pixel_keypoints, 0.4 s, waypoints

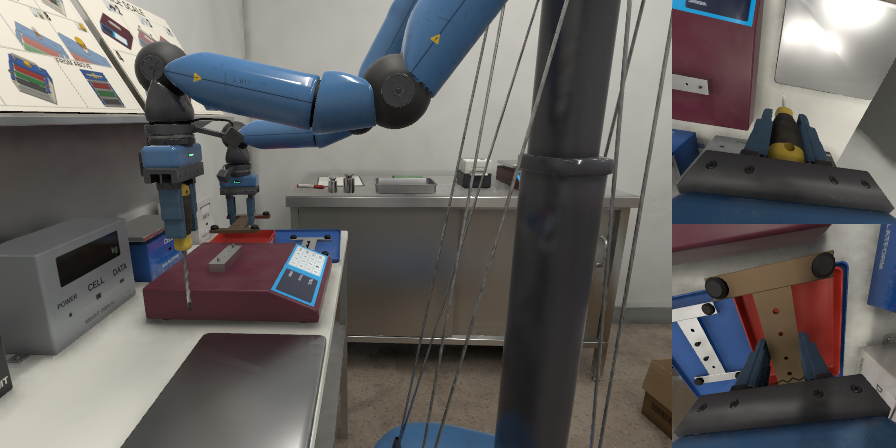R -255 -11 1129, 1 97 24, -100 1 2, 40. L -234 4 631, 1 97 25, -7 25 -97, 32. Base. Camera 363, -1 -97 -25

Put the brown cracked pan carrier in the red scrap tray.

R403445532415507532397508531 L337383499343505525348500475 B500500500
